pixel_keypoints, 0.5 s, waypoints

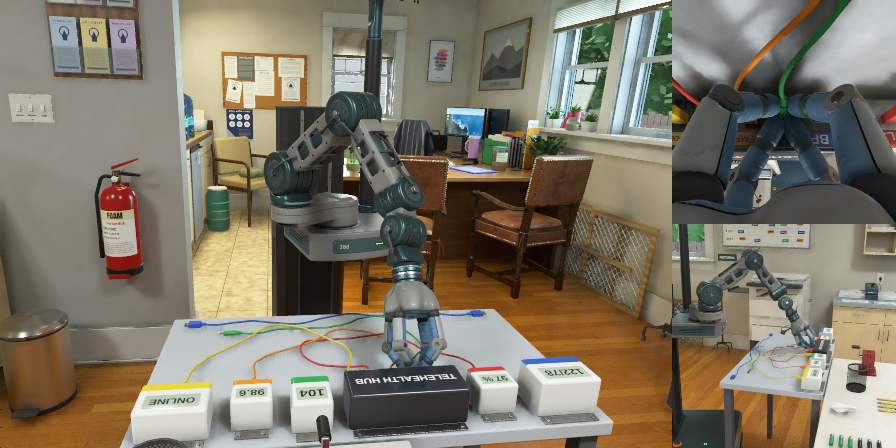R 146 265 839, 5 95 -31, 79 -22 -57, 9, tips 0 -18 157, 18 0 156, 0 11 154, -12 0 154. Base. Camera 509, 3 -97 -26

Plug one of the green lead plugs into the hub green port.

R573620490576719486585718492t500506497i491500496m500497499r503500499 B500500500
